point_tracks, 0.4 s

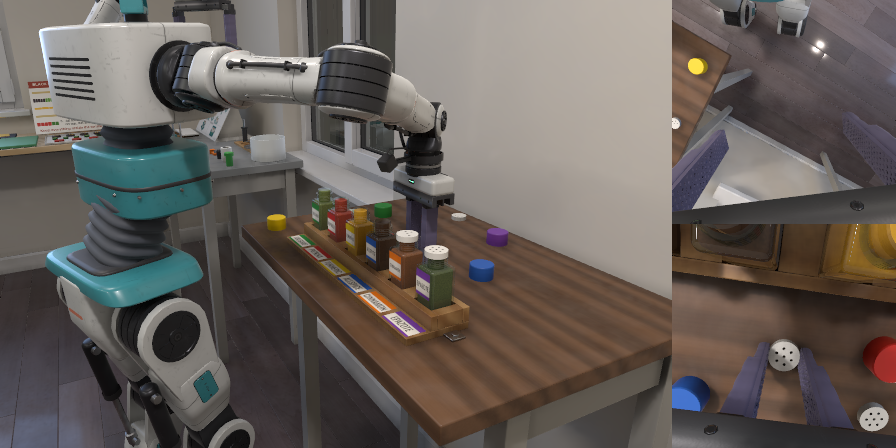R 160 63 1027, 2 94 33, -43 -29 86, 33. L -307 -385 1299, 2 95 33, -90 -12 41, 128. Base. Camera 412, -2 -95 -33
0: (421.3, 195.4, 0.987)
1: (427.2, 261.1, 1.004)
2: (411.5, 251.5, 1.050)
10: (202.0, 8.6, 1.260)
11: (182.8, 62.4, 1.330)
12: (232.6, 62.3, 1.269)
base: (0.000, 0.000, 0.000)

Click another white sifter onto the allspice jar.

0: (421.3, 191.5, 0.985)
1: (425.7, 256.5, 1.006)
2: (413.0, 248.9, 1.042)
10: (202.0, 8.6, 1.260)
11: (182.8, 62.4, 1.330)
12: (232.5, 62.4, 1.269)
